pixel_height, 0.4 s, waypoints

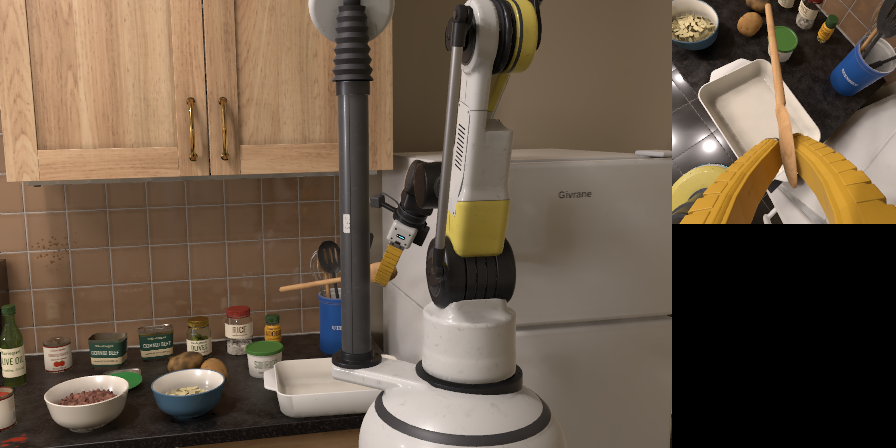R 94 337 1438, -33 86 39, 31 -29 90, 3. Camera 625, 0 15 99, 100 2 0

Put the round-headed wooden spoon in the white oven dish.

R381326182500500500497
